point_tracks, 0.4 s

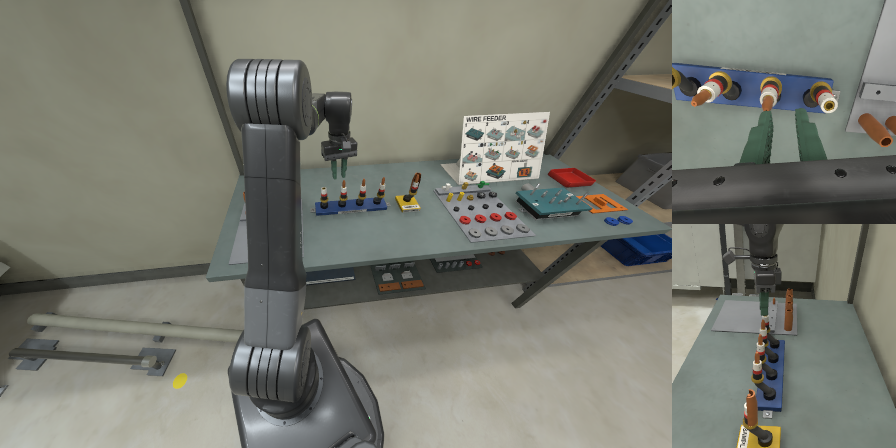R 11 -177 800, 0 71 70, -95 22 -22, 22. Base. Camera 620, 0 -71 -70
0: (338.3, 140.9, 0.716)
1: (343.4, 172.5, 0.805)
2: (332.4, 174.5, 0.796)
base: (0.000, 0.000, 0.000)

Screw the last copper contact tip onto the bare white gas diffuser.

0: (314.3, 145.3, 0.720)
1: (320.4, 174.7, 0.816)
2: (312.7, 179.8, 0.792)
